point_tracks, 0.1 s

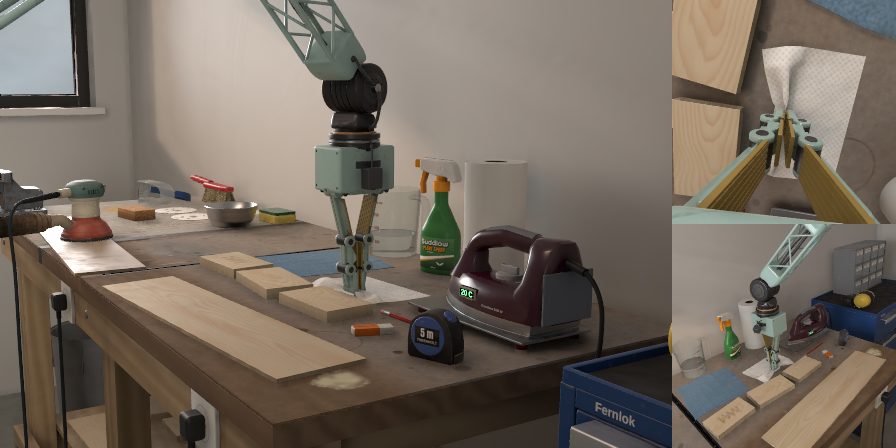R 33 100 1504, 0 99 16, 82 -10 56, 2. Camera 363, 0 -99 -16
0: (353.5, 212.7, 1.484)
1: (348.5, 280.0, 1.498)
2: (358.3, 278.4, 1.510)

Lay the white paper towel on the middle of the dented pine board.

0: (353.6, 203.1, 1.481)
1: (347.9, 270.7, 1.494)
2: (359.0, 269.0, 1.508)
